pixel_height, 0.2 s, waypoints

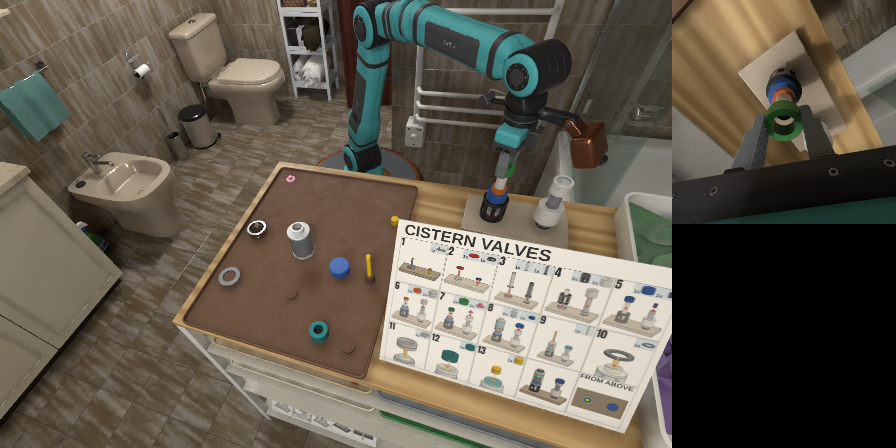R 320 559 631, 0 100 0, 67 0 75, 35. Base. Camera 737, -8 74 66, 99 11 0

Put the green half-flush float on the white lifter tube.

R504168172500500500491 B500500500
